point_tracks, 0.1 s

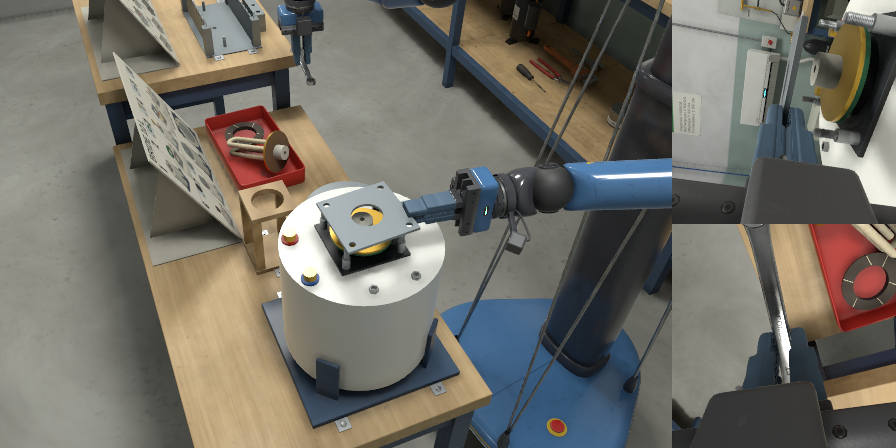R -79 -387 1502, -1 72 70, -97 17 -18, 13. L 114 -18 967, -97 17 -18, 0 72 69, 5. Base. Camera 1691, 1 -72 -69
0: (299.2, 7.4, 1.419)
1: (307.9, 55.6, 1.505)
2: (293.9, 57.4, 1.499)
10: (486.0, 197.8, 0.988)
11: (410.9, 217.0, 0.976)
12: (412.2, 204.9, 0.958)
base: (0.000, 0.000, 0.000)

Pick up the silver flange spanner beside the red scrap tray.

0: (299.4, 7.1, 1.418)
1: (305.3, 55.7, 1.504)
2: (296.8, 56.7, 1.500)
10: (480.9, 199.6, 1.007)
11: (406.7, 215.3, 0.993)
12: (407.9, 205.6, 0.979)
